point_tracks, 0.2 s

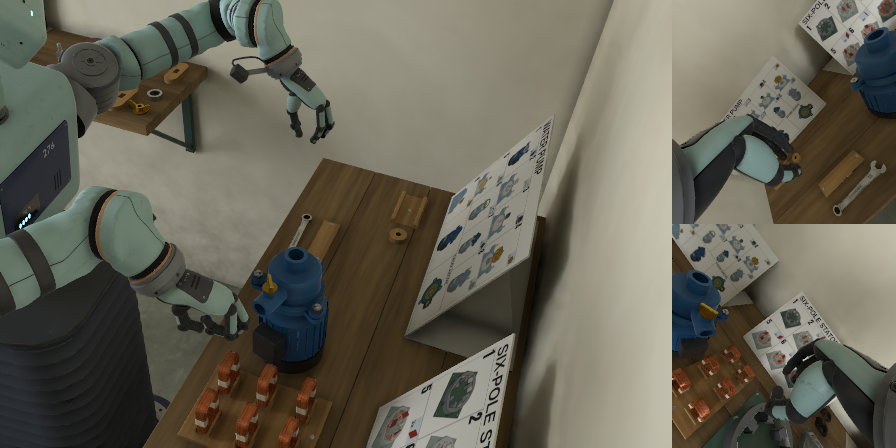R -153 137 834, -8 74 67, 99 15 -5, 11, tips 15 23 90, 15 56 91, 5 36 62. L -50 -156 1173, -7 74 67, -93 -29 22, 16, tips 13 -25 105, 18 -53 105, 3 -54 105. Base. Camera 938, 8 -74 -67
0: (206.7, 266.4, 0.754)
1: (199.2, 332.4, 0.835)
2: (223.6, 336.2, 0.833)
3: (0.015, 0.023, 0.090)
4: (0.015, 0.056, 0.091)
5: (0.005, 0.036, 0.062)
10: (309.5, 71.7, 1.093)
11: (296.7, 130.2, 1.177)
12: (315.6, 135.7, 1.169)
13: (0.013, -0.025, 0.105)
14: (0.018, -0.053, 0.105)
15: (0.003, -0.054, 0.105)
base: (0.000, 0.000, 0.000)

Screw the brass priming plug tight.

0: (200.6, 274.1, 0.745)
1: (193.5, 340.3, 0.826)
2: (218.5, 343.4, 0.825)
3: (0.015, 0.022, 0.090)
4: (0.014, 0.056, 0.091)
10: (309.4, 71.8, 1.092)
11: (296.6, 130.4, 1.177)
12: (315.6, 135.8, 1.169)
13: (0.012, -0.025, 0.105)
